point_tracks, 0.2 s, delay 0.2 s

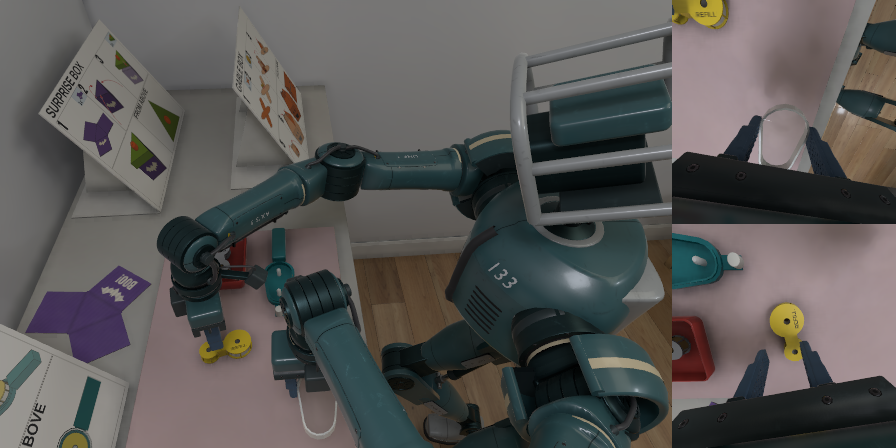R -202 175 762, -2 71 71, 31 68 -67, 42. L -27 232 664, -1 70 72, 100 -6 7, 58. Base. Camera 1580, 2 -70 -71
0: (199.3, 284.3, 0.677)
1: (210.3, 313.9, 0.782)
2: (215.3, 344.9, 0.741)
10: (314.8, 341.9, 0.579)
11: (343.7, 382.5, 0.667)
12: (289.2, 386.9, 0.662)
base: (0.000, 0.000, 0.000)

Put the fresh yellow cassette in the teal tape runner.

0: (202.8, 293.9, 0.679)
1: (213.7, 322.1, 0.784)
2: (219.6, 353.3, 0.743)
10: (314.8, 341.9, 0.578)
11: (340.2, 382.8, 0.667)
12: (292.7, 386.6, 0.662)
